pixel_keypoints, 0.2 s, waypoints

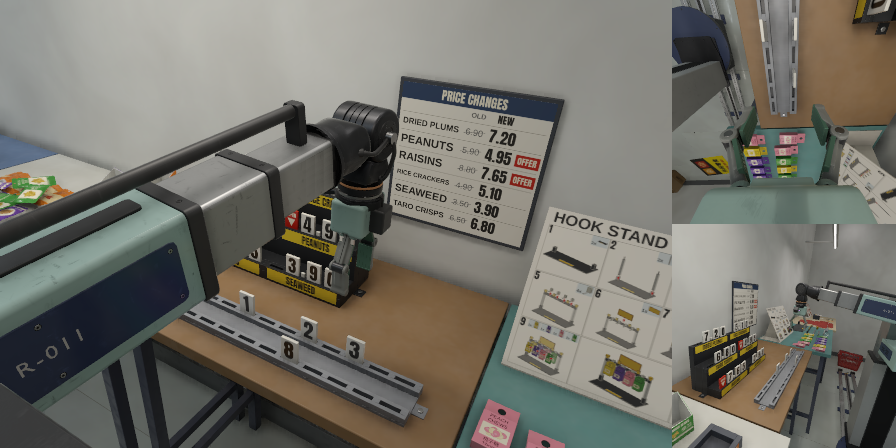R 26 78 722, -5 88 46, 49 -38 78, 70. Base. Camera 612, 5 -88 -46

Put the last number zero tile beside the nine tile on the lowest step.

R530498394508636396537588407 B500500500
